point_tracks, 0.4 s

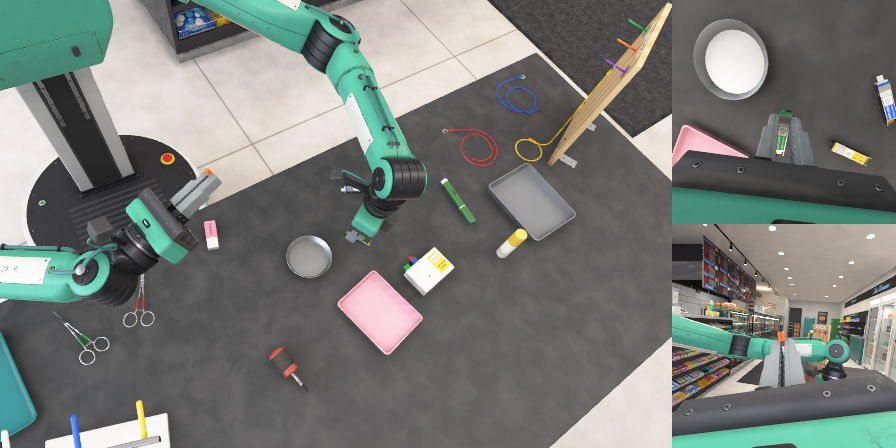R -189 -65 724, 71 -70 9, 64 59 -50, 3. L 38 18 992, -33 45 83, 43 -71 56, 13. Camera 920, 13 -46 -88
0: (148.8, 235.7, 0.712)
1: (204.7, 175.5, 0.729)
2: (212.7, 184.0, 0.718)
10: (377.3, 203.2, 0.892)
11: (356.8, 225.8, 1.001)
12: (350.2, 237.5, 0.982)

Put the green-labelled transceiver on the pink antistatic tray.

0: (152.6, 215.8, 0.732)
1: (202.5, 153.8, 0.744)
2: (212.2, 162.6, 0.745)
10: (381.2, 176.7, 0.885)
11: (346.0, 219.5, 0.952)
12: (343.4, 223.7, 0.934)
